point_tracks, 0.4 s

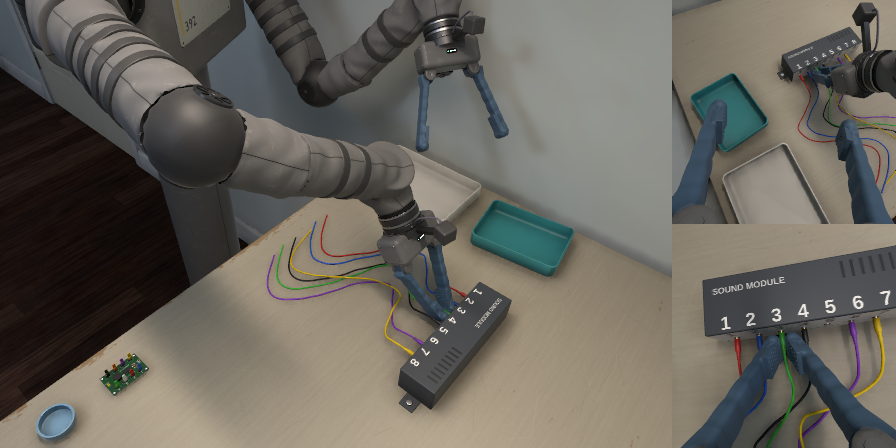R 172 140 868, 42 86 30, -66 52 -54, 4. L 211 -145 892, 18 98 2, -98 19 -12, 124. Camera 718, 0 -73 -69
0: (412.9, 246.9, 0.832)
1: (444.7, 304.3, 0.875)
2: (436.5, 313.3, 0.862)
10: (448.1, 66.0, 0.889)
11: (419.8, 144.0, 0.884)
12: (501.1, 129.7, 0.901)

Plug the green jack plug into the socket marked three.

0: (412.8, 247.7, 0.831)
1: (447.5, 302.5, 0.877)
2: (434.1, 317.1, 0.856)
10: (448.3, 66.2, 0.889)
11: (420.0, 144.3, 0.884)
12: (501.3, 130.0, 0.901)
